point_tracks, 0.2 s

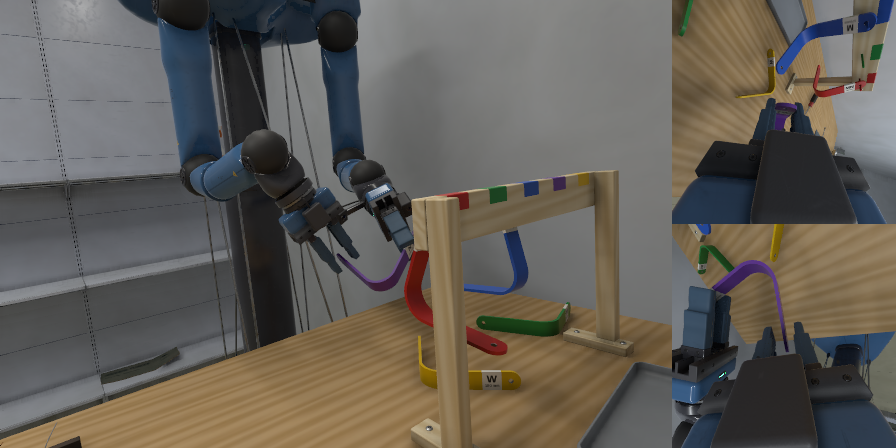R 13 61 697, 57 78 25, -76 62 -20, 29. L 121 38 673, 25 61 -75, -37 -66 -65, 25. Base. Camera 1078, -9 -99 -12
0: (301.7, 203.3, 0.668)
1: (352.7, 249.1, 0.702)
2: (331.5, 266.8, 0.692)
10: (382.8, 204.6, 0.763)
11: (403.3, 237.0, 0.658)
12: (410.0, 253.5, 0.687)
base: (0.000, 0.000, 0.000)

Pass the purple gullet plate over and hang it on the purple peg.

0: (300.8, 202.3, 0.668)
1: (351.9, 248.1, 0.702)
2: (330.7, 265.9, 0.692)
10: (382.7, 204.8, 0.764)
11: (405.0, 241.9, 0.667)
12: (408.1, 249.3, 0.680)
